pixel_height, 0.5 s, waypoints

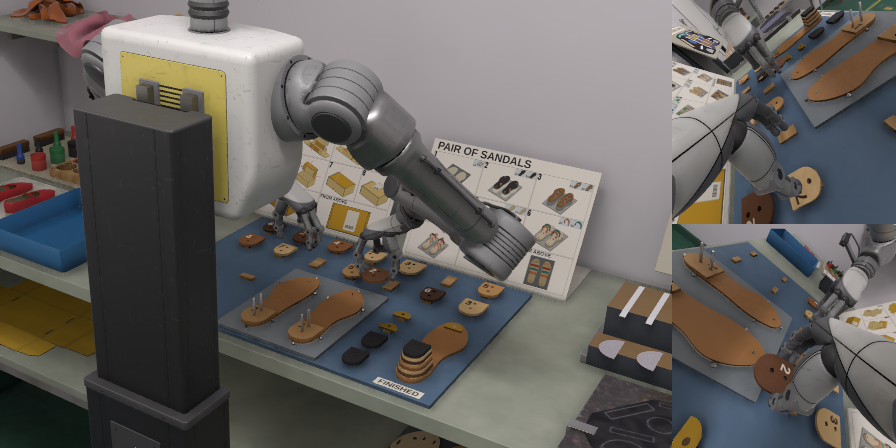R 115 918 1806, 1 100 0, -84 1 53, 51, tips 13 16 134, 26 83 135, 7 84 135, -11 45 62. L -74 925 1980, 0 100 -1, -85 1 53, 76, tips 11 -5 134, 26 -97 136, 7 -97 136, -11 -43 71. Base. Camera 989, 1 41 91, 100 -3 0

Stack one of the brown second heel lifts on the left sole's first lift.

R342282088499500501486t502522496i499488498m499488497r500501499 L305224057501500500501t500501500i500500500m500500500r500500500 B500500500
